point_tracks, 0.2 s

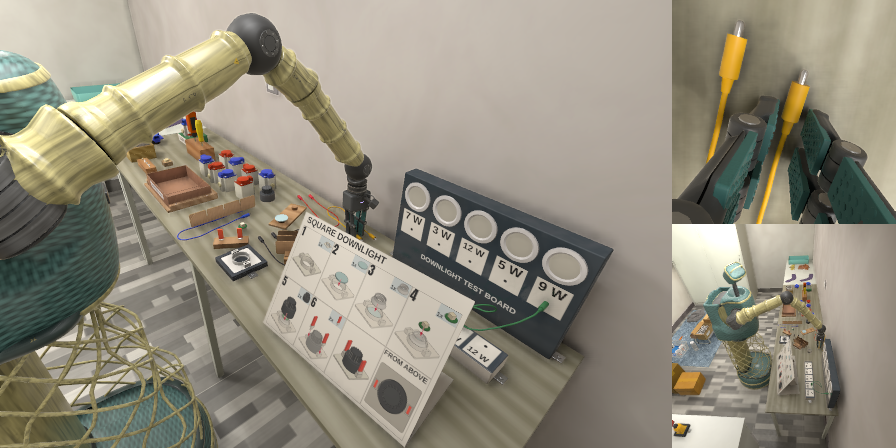R 66 20 1217, -2 87 49, -85 25 -47, 20. Base. Camera 685, 4 -85 -53
0: (355.6, 197.4, 1.157)
1: (358.6, 227.2, 1.226)
2: (349.2, 230.1, 1.207)
base: (0.000, 0.000, 0.000)

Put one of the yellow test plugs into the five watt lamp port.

0: (355.3, 199.1, 1.160)
1: (358.5, 228.6, 1.229)
2: (349.0, 231.7, 1.211)
